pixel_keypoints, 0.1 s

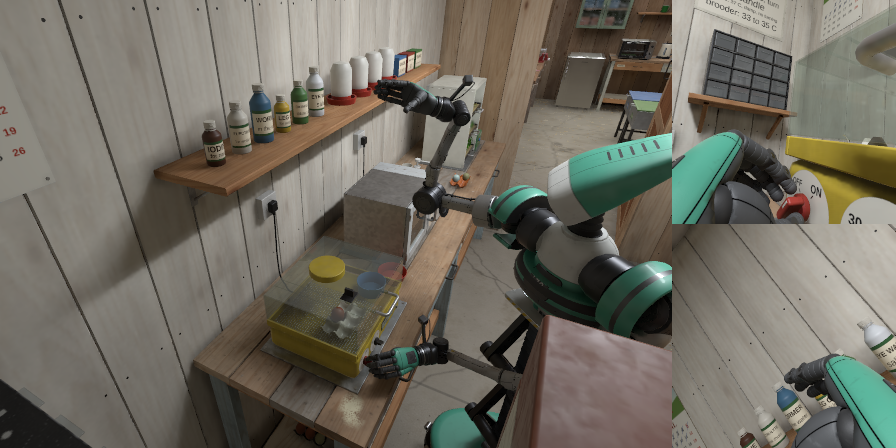R 158 -350 1068, -78 31 -54, -56 -73 39, 96, tips 15 -12 123, 21 106 124, 4 106 125, -13 107 122, -28 104 102. L 108 415 1185, -91 28 30, 36 20 91, 17, tips 15 -30 124, 21 -62 125, 4 -63 125, -12 -63 122, -28 -66 109. Camera 1882, -2 -86 -52

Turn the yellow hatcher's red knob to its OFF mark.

R585300500 L572691500536700496533702504t500497500i500504499m500504500r500505500l500505500
